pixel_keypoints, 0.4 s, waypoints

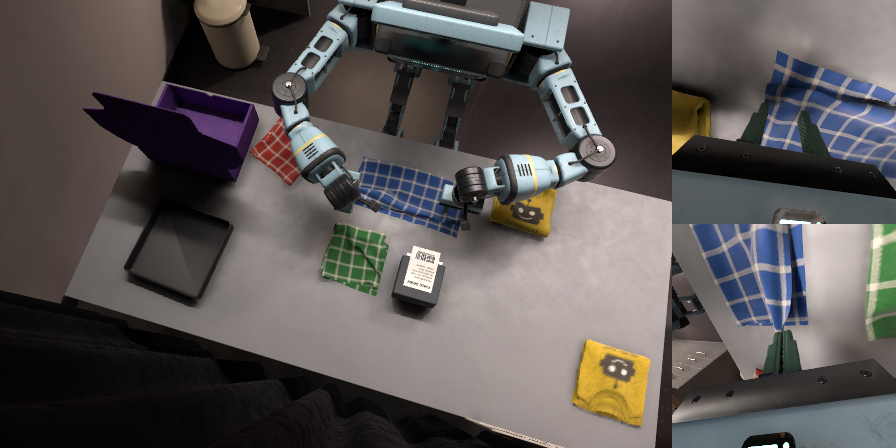R 47 -98 1373, 15 -10 98, -23 96 13, 1. L 347 -38 1379, 5 29 96, -96 -26 13, 41. Base. Camera 2142, -4 -30 -95

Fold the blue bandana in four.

R510450500516445501514452500 L626459501608476501626483502
